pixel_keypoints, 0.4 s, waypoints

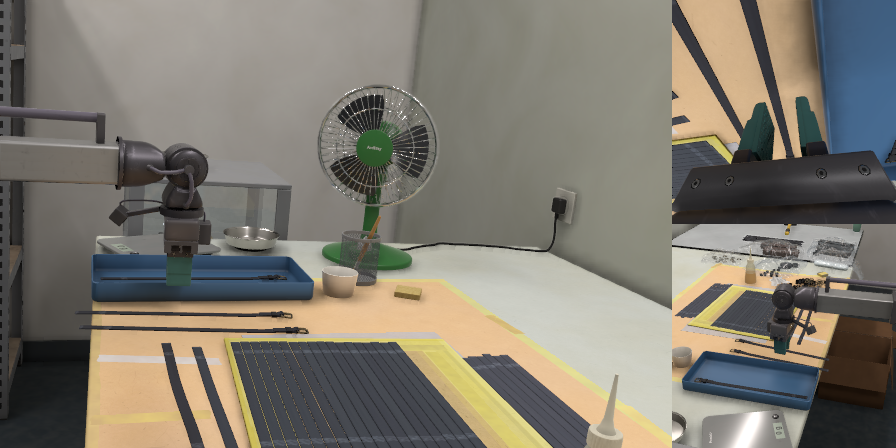R -261 85 1207, -10 97 21, -23 -22 95, 26. Camera 1171, 10 -97 -21

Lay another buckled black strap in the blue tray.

R346471488342585488341573489
